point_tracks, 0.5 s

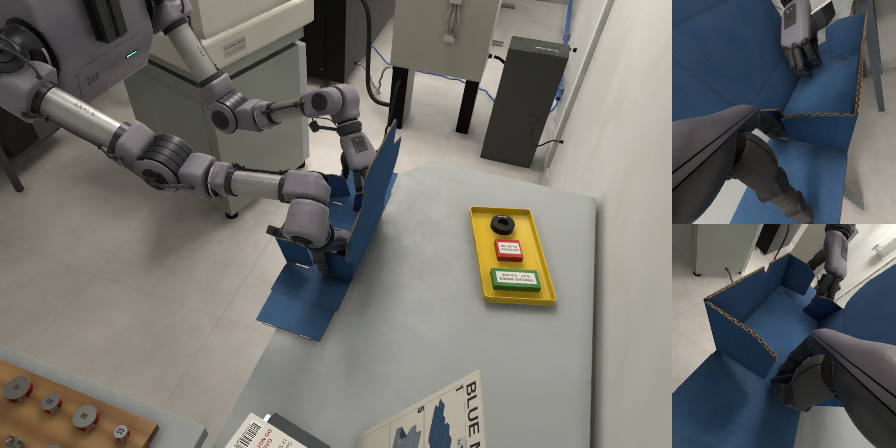R -20 97 1132, 3 81 59, 41 -54 73, 13, tips 16 41 123, 21 53 125, 5 84 126, -14 81 122, -32 66 111. L 48 -92 1311, 3 75 66, -41 -59 69, 96, tips 15 12 123, 26 -104 125, 5 -106 125, -11 -40 66, -27 -38 60. Base. Camera 1695, 1 -70 -71
0: (323.7, 222.8, 1.062)
1: (322.9, 271.4, 1.120)
2: (329.2, 262.4, 1.144)
3: (0.016, 0.041, 0.123)
4: (0.021, 0.053, 0.125)
5: (0.005, 0.084, 0.126)
6: (-0.014, 0.081, 0.122)
7: (-0.032, 0.066, 0.111)
10: (353.7, 147.0, 1.232)
11: (344.3, 175.0, 1.351)
12: (364.1, 199.6, 1.270)
13: (0.015, 0.012, 0.123)
14: (0.026, -0.104, 0.125)
15: (0.005, -0.106, 0.125)
16: (-0.011, -0.040, 0.066)
17: (-0.027, -0.038, 0.060)
base: (0.000, 0.000, 0.000)

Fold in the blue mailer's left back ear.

0: (322.6, 225.2, 1.072)
1: (321.8, 271.8, 1.134)
2: (325.7, 266.3, 1.149)
3: (0.020, 0.063, 0.112)
4: (0.020, 0.035, 0.117)
5: (0.005, 0.094, 0.129)
6: (-0.013, 0.081, 0.122)
10: (351.9, 160.4, 1.201)
11: (341.3, 188.7, 1.318)
12: (364.8, 213.3, 1.240)
13: (0.015, 0.013, 0.123)
14: (0.026, -0.106, 0.124)
15: (0.005, -0.107, 0.125)
16: (-0.011, -0.039, 0.067)
